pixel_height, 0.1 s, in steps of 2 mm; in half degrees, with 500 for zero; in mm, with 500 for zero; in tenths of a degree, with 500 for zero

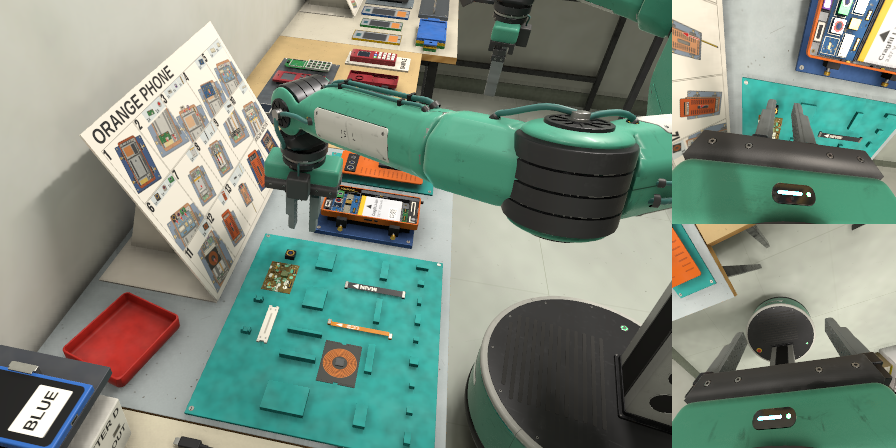R 353 447 1028, 0 100 0, 34 0 94, 110. L -24 546 656, 0 100 1, 98 0 -19, 23. Base. Camera 1406, 4 64 77, 100 -6 0

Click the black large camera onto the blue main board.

R493077479 L291236423500499501500 B500500500
